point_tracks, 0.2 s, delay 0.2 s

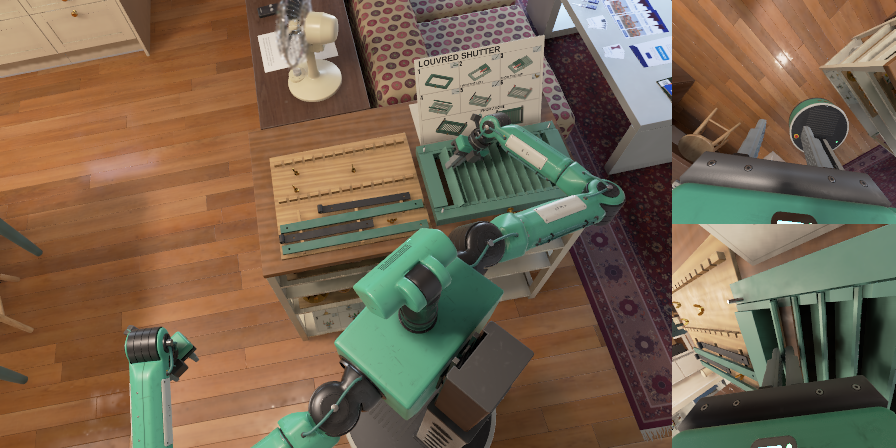R 377 -193 1704, -48 49 72, 86 11 50, 6. L -368 347 1257, 10 46 88, 68 -68 28, 52. Base. Camera 1504, -10 -46 -88
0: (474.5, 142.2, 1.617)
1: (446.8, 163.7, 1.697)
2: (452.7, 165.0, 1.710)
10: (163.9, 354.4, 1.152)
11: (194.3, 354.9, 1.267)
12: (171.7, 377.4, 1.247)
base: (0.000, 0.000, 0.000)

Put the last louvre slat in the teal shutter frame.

0: (470.9, 145.4, 1.628)
1: (444.2, 166.7, 1.710)
2: (448.7, 167.7, 1.720)
10: (163.7, 354.4, 1.152)
11: (194.3, 354.9, 1.268)
12: (171.7, 377.4, 1.248)
